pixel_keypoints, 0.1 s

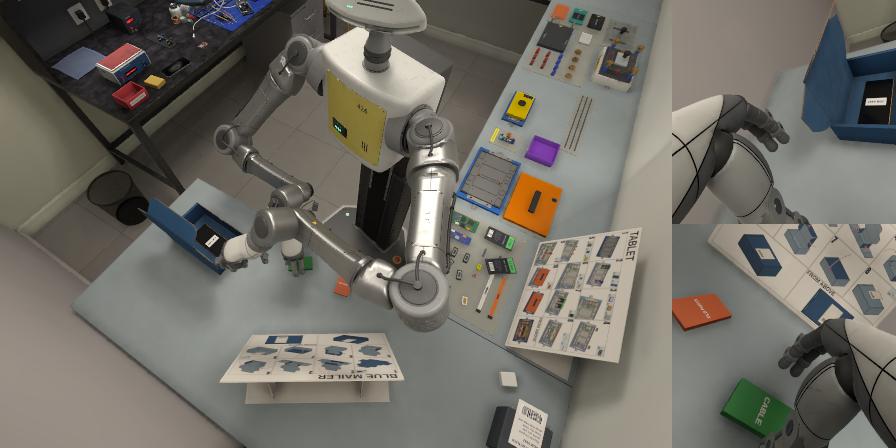R -125 119 1117, 0 49 87, 7 87 -49, 76, tips 11 5 134, 26 97 136, 7 97 135, -11 43 72. L -245 100 906, 0 48 88, 99 -12 7, 80, tips 11 -2 134, 26 -99 135, 7 -99 135, -11 -43 71. Base. Camera 1092, 0 -49 -87

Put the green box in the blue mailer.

R460531520463537516464571521t500503500i500496500m500495500r500500500 L399524500428549500394556500t500500500i500500500r500500500 B500500500
